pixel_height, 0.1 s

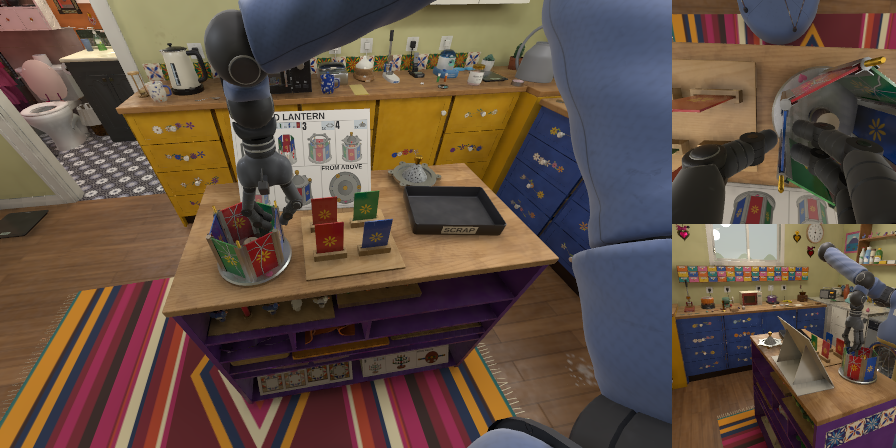R -147 423 470, 0 100 0, -99 0 -12, 15, tips 0 -19 176, 15 19 177, -15 19 177. Camera 554, 0 68 73, 100 0 0

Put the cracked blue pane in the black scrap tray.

R275220124500500500505t500497501i500502501m500502501
